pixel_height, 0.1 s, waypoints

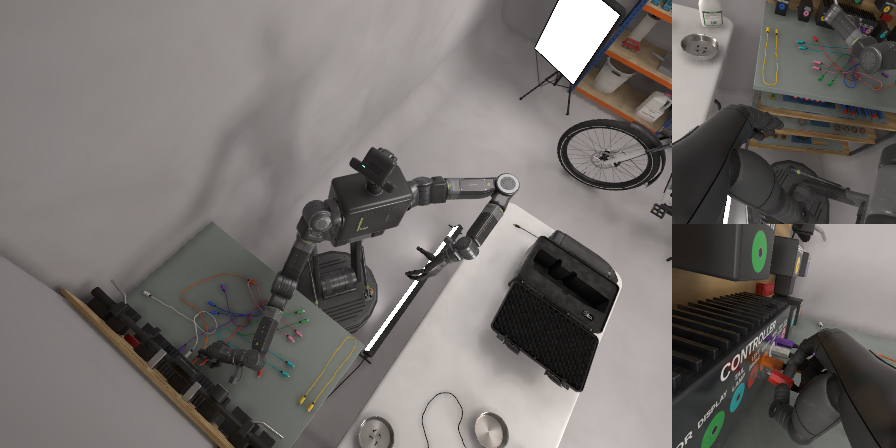R -302 1683 276, -61 77 -20, -71 -42 56, 0, tips 20 38 105, 18 60 108, 7 45 63, -10 43 56, -22 42 51. L 510 1462 649, -60 66 46, 38 -27 89, 96, tips 15 12 123, 21 -106 124, 4 -106 125, -13 -107 122, -28 -104 102. Base. Camera 1720, 11 87 48, 99 -13 0

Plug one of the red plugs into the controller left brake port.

R204360036500500500500t503527477i507470476m500499500r500500500l500500500 L413260258500500499500 B500500501
